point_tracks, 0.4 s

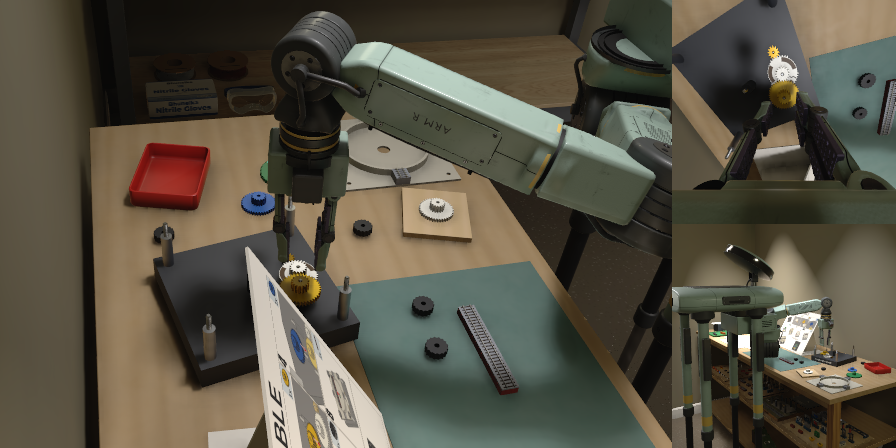R -39 27 893, -8 77 63, 100 5 6, 30. Base. Camera 703, 7 -77 -63
0: (306.9, 161.4, 0.818)
1: (280.2, 244.7, 0.892)
2: (322.6, 246.6, 0.895)
base: (0.000, 0.000, 0.000)

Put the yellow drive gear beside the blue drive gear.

0: (306.5, 169.4, 0.824)
1: (280.1, 251.4, 0.898)
2: (322.2, 253.3, 0.901)
